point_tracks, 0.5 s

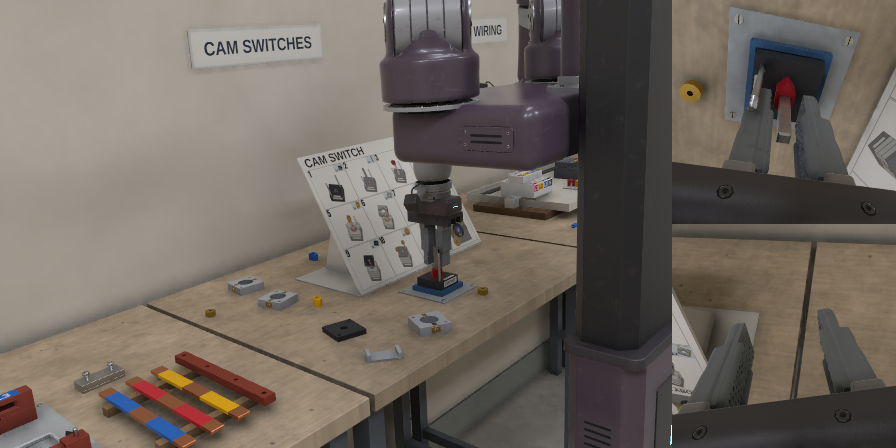R 318 -180 1652, -60 60 53, 48 -26 84, 51. L 195 66 1288, 8 96 25, -71 -12 69, 21. Base. Camera 466, -8 -96 -25
0: (498.7, 116.7, 1.589)
1: (459.0, 152.6, 1.622)
2: (468.0, 147.7, 1.682)
10: (433.0, 196.5, 1.257)
11: (427.3, 255.5, 1.302)
12: (444.7, 258.8, 1.273)
base: (0.000, 0.000, 0.000)

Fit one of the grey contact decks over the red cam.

0: (496.1, 110.5, 1.536)
1: (460.2, 151.9, 1.524)
2: (457.7, 145.1, 1.616)
10: (415.9, 158.5, 1.222)
11: (401.2, 218.1, 1.272)
12: (419.5, 223.3, 1.248)
